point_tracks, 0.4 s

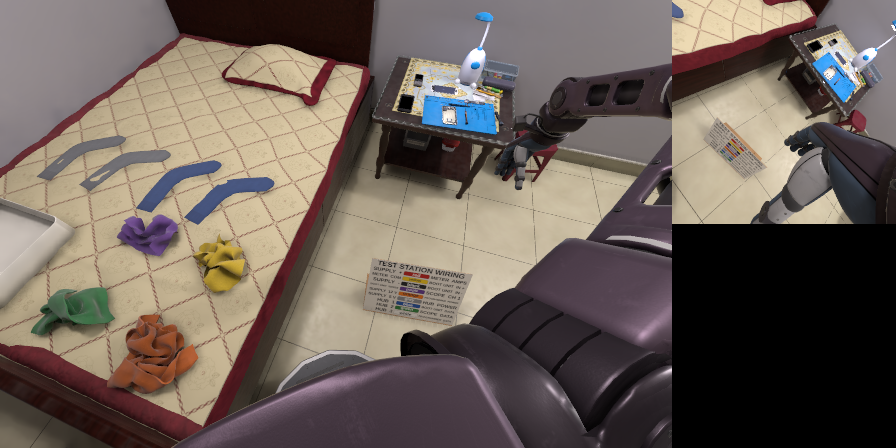R 402 -107 631, -4 87 48, 10 -48 87, 81, tips 13 -11 103, 17 89 104, 3 90 105, -10 90 102, -24 88 86. Base. Head -21 58. Camera 1332, 0 -53 -85
0: (527.3, 122.7, 0.573)
1: (518.0, 184.6, 0.587)
2: (498.3, 170.3, 0.675)
3: (0.013, -0.011, 0.103)
4: (0.017, 0.089, 0.104)
5: (0.003, 0.090, 0.105)
6: (-0.010, 0.090, 0.102)
7: (-0.024, 0.088, 0.086)
base: (0.000, 0.000, 0.000)
head: (-0.373, 1.007)

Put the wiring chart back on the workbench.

0: (518.2, 135.7, 0.602)
1: (509.4, 194.4, 0.616)
2: (491.7, 179.4, 0.704)
3: (0.013, -0.010, 0.104)
4: (0.017, 0.090, 0.104)
7: (-0.024, 0.087, 0.086)
